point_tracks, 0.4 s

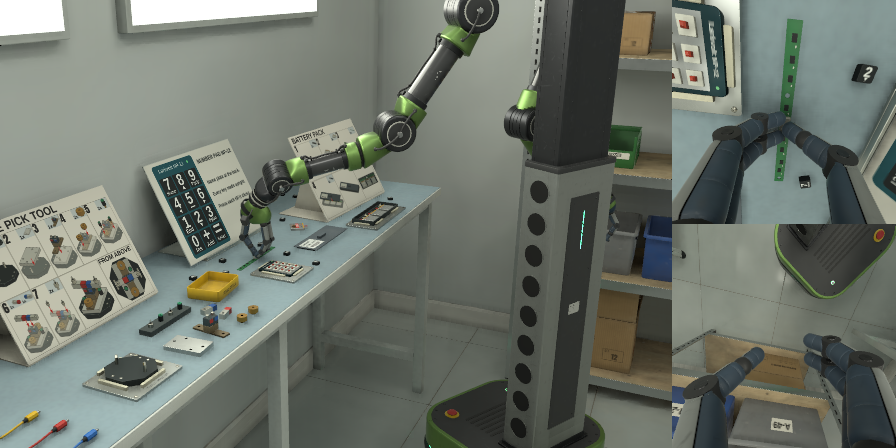R 879 43 2512, 0 95 31, -99 -4 11, 43, tips 0 -30 145, 12 29 147, -12 29 147. L -224 77 2119, 0 95 31, -92 -13 37, 0, tips 0 7 144, 12 -7 146, -12 -7 146. Base. Camera 1632, 0 -95 -31
0: (600.9, 201.4, 2.475)
1: (606.7, 236.1, 2.508)
2: (587.4, 235.4, 2.516)
3: (0.000, -0.030, 0.145)
4: (0.012, 0.029, 0.147)
5: (-0.012, 0.029, 0.147)
10: (254.6, 209.7, 2.081)
11: (252.7, 249.7, 2.123)
12: (259.0, 250.7, 2.115)
13: (0.000, 0.007, 0.144)
14: (0.012, -0.007, 0.146)
15: (-0.012, -0.007, 0.146)
base: (0.000, 0.000, 0.000)

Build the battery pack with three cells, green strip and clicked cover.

0: (600.8, 201.4, 2.475)
1: (606.6, 236.0, 2.508)
2: (587.3, 235.3, 2.516)
4: (0.012, 0.029, 0.146)
5: (-0.012, 0.029, 0.146)
10: (254.3, 204.9, 2.078)
11: (252.5, 245.0, 2.119)
12: (258.7, 246.0, 2.112)
13: (0.000, 0.000, 0.141)
14: (0.012, 0.000, 0.143)
15: (-0.012, -0.001, 0.144)
